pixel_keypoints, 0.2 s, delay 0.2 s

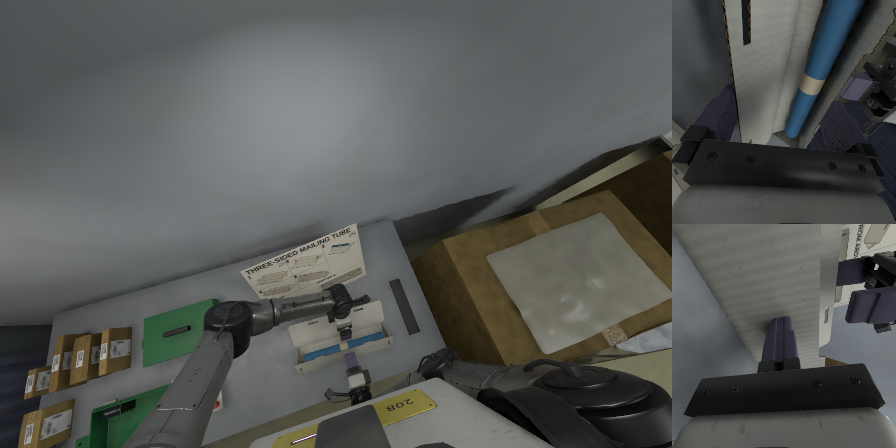R 53 490 825, -23 -61 76, -12 -76 -64, 0. L 23 368 834, 7 74 67, 24 64 -73, 94. Base. Camera 1000, 0 -38 -93

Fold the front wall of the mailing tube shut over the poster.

R523752503513697507513693498 L503634486512690441506653458 B500500500
